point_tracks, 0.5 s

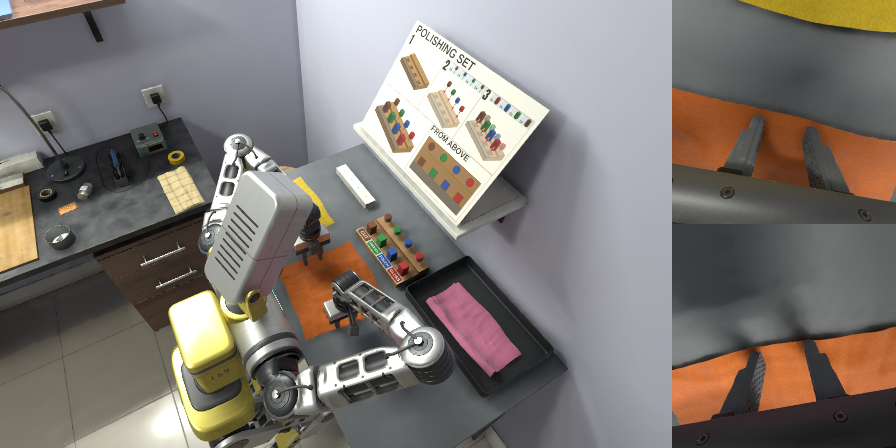R 25 274 1175, -1 59 80, -91 33 -26, 39. L -74 109 1308, 3 66 75, 91 -33 26, 39. Base. Camera 1881, -1 -63 -78
0: (345.1, 301.0, 1.078)
1: (353.0, 315.6, 1.182)
2: (334.2, 323.7, 1.167)
10: (308.5, 233.1, 1.218)
11: (320.0, 254.3, 1.316)
12: (302.8, 261.0, 1.300)
base: (0.000, 0.000, 0.000)

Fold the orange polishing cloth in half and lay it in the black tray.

0: (344.9, 301.8, 1.080)
1: (351.2, 316.9, 1.183)
2: (335.5, 323.8, 1.170)
10: (308.4, 233.3, 1.220)
11: (318.5, 255.0, 1.317)
12: (304.1, 260.6, 1.304)
